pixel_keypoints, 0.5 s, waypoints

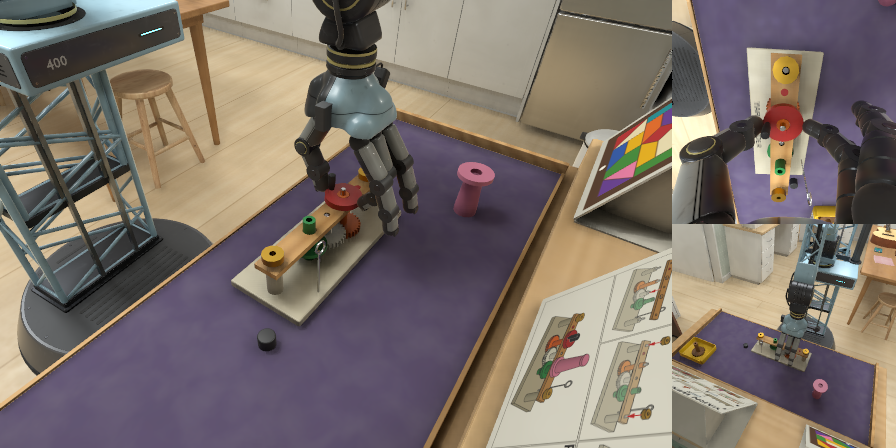R 12 -53 639, -3 76 64, 83 38 -41, 51, tips 0 -39 175, 30 95 176, 0 35 178, -30 95 176. Camera 1277, 4 -76 -65

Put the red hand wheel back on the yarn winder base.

R511333501484431505532461496t500492500i500516491m500508500r500515492
